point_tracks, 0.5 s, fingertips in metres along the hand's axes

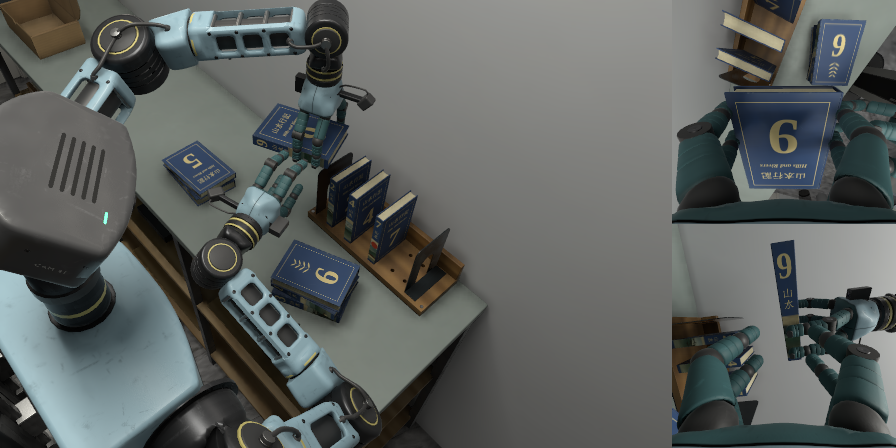R -81 -89 921, 46 -68 56, 16 -56 -81, 50, tips 18 -33 131, 19 33 131, -19 33 132, -19 -32 131. L -31 -159 958, -8 62 78, -39 70 -60, 99, tips 19 57 132, 19 -58 132, -19 -58 132, -19 58 132. Base. Camera 1748, 7 -62 -78
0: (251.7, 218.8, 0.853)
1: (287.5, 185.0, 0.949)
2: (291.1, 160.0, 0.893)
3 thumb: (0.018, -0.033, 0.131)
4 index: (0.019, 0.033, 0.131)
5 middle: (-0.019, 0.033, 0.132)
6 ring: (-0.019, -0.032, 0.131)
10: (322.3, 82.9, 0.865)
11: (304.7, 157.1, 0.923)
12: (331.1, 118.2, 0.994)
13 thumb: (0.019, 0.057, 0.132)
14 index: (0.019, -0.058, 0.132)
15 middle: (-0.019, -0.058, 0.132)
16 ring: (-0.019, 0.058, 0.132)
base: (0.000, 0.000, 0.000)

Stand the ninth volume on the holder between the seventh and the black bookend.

0: (258.1, 205.9, 0.854)
1: (293.5, 174.7, 0.951)
2: (293.7, 146.8, 0.897)
6 ring: (-0.019, -0.033, 0.131)
10: (355.7, 98.2, 0.845)
11: (336.3, 169.9, 0.908)
12: (360.6, 135.0, 0.969)
13 thumb: (0.019, 0.023, 0.133)
14 index: (0.019, -0.004, 0.128)
15 middle: (-0.019, -0.004, 0.129)
16 ring: (-0.019, 0.003, 0.128)
